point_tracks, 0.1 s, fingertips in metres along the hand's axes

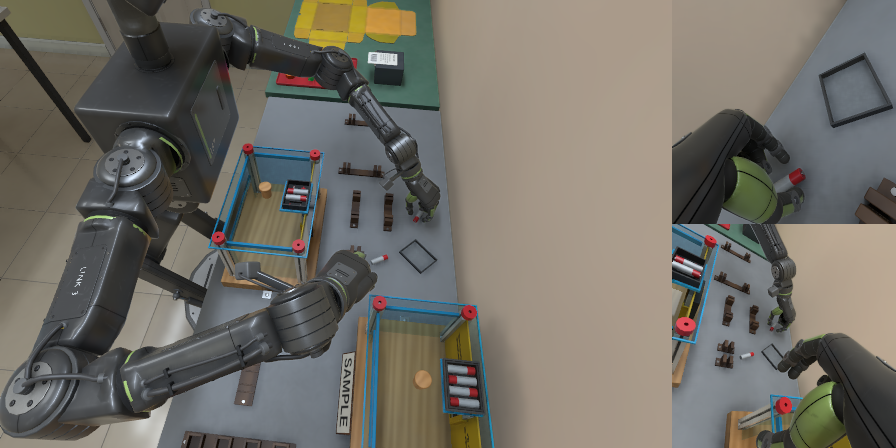R 6 112 622, 2 48 88, 50 -76 41, 64, tips 15 7 124, 23 86 125, 7 86 125, -10 40 66, -21 39 60. L 241 -26 1061, -3 55 83, -83 -48 29, 16, tips 15 -26 124, 15 -70 126, 7 -43 75, -10 -40 66, -22 -39 60. Base. Camera 892, 3 -55 -83
0: (337.8, 261.1, 0.517)
1: (326.0, 308.9, 0.605)
2: (350.3, 268.1, 0.639)
3 thumb: (0.015, 0.007, 0.124)
4 index: (0.023, 0.086, 0.125)
5 middle: (0.007, 0.086, 0.125)
6 ring: (-0.010, 0.040, 0.066)
7 little: (-0.021, 0.039, 0.060)
10: (426.3, 188.4, 0.961)
11: (411.3, 211.3, 1.066)
12: (422.1, 217.0, 1.056)
13 thumb: (0.015, -0.026, 0.124)
14 index: (0.015, -0.070, 0.126)
15 middle: (0.007, -0.043, 0.075)
16 ring: (-0.010, -0.040, 0.066)
17 little: (-0.022, -0.039, 0.060)
base: (0.000, 0.000, 0.000)

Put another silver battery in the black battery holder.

0: (337.8, 260.8, 0.517)
1: (326.0, 308.7, 0.605)
2: (350.3, 267.9, 0.639)
4 index: (0.023, 0.087, 0.125)
5 middle: (0.007, 0.087, 0.125)
10: (425.7, 189.9, 0.966)
11: (410.8, 212.5, 1.071)
12: (421.6, 218.2, 1.061)
13 thumb: (0.016, -0.026, 0.124)
17 little: (-0.021, -0.039, 0.059)
